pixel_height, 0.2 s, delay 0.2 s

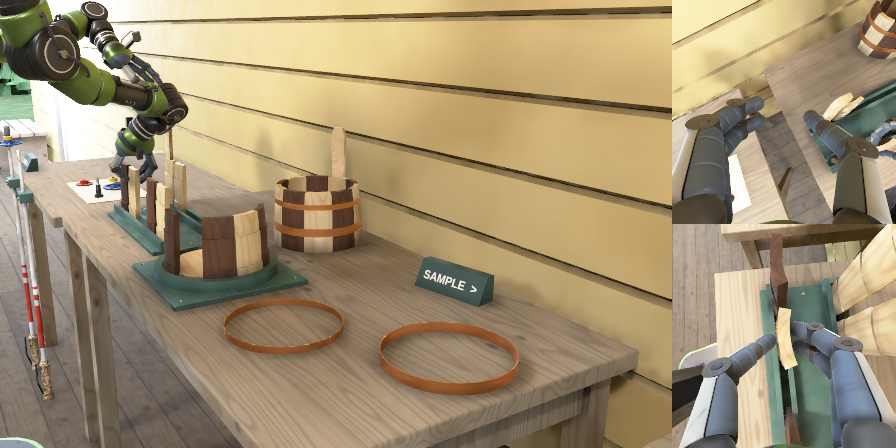R -505 355 1693, -25 82 52, 87 -5 49, 16, tips 0 -17 145, 12 14 147, -12 17 146. L -498 151 1910, 69 70 17, 4 21 -98, 43, tips 0 31 146, 12 -30 147, -12 -30 147. Base. Camera 481, 0 27 96, 100 0 0

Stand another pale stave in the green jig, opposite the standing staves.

R132175127500500500495t500501500i500497500m500494500 L151085330500500500501t500500500i500500500m500500500 B500500500
